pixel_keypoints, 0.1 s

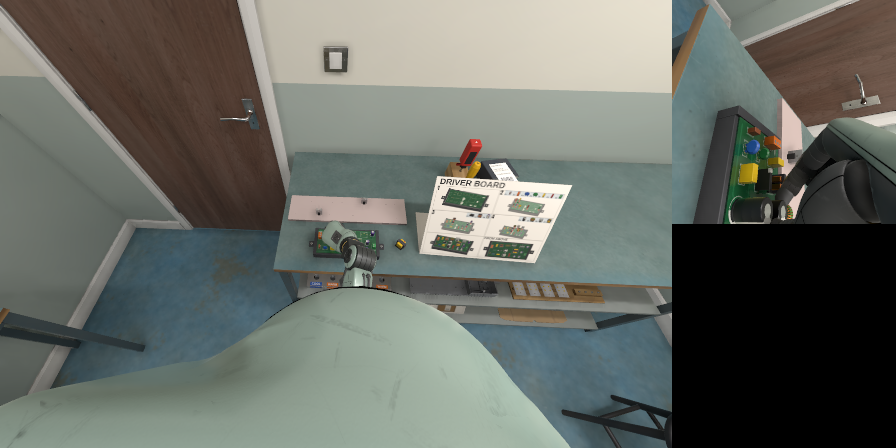R 23 52 958, 29 3 96, -81 -53 26, 7, tips 19 39 149, 21 75 150, 8 54 76, -13 52 67. Base. Camera 899, 0 -54 -84

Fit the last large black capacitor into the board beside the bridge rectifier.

R495521502507522503503519500t500500500i500500500m500499500r500500500 B500500500
